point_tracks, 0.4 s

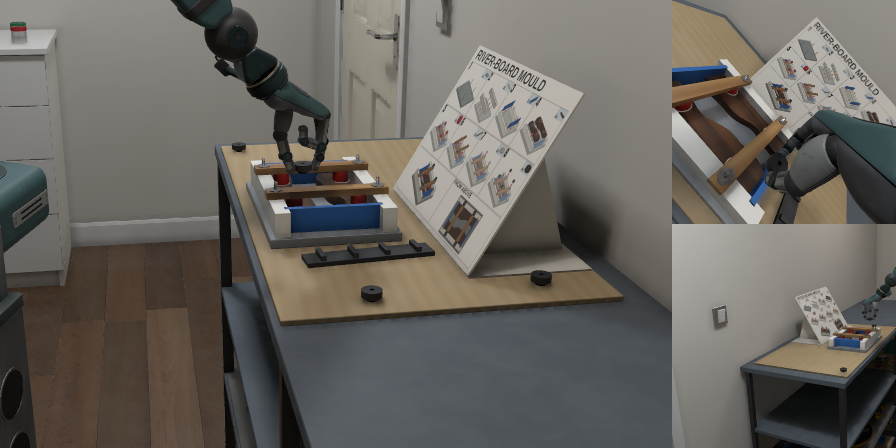R -51 -94 1471, -1 94 34, 93 -11 34, 13, tips 15 27 124, 16 66 125, 6 45 63. Base. Camera 1405, 2 -94 -34
0: (302.1, 85.9, 1.431)
1: (292.2, 163.3, 1.465)
2: (312.3, 161.4, 1.477)
3: (0.015, 0.027, 0.124)
4: (0.016, 0.066, 0.125)
5: (0.006, 0.045, 0.063)
base: (0.000, 0.000, 0.000)

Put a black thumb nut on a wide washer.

0: (273.5, 89.8, 1.458)
1: (267.8, 165.4, 1.495)
2: (279.5, 164.1, 1.503)
3: (0.016, 0.035, 0.123)
4: (0.016, 0.058, 0.124)
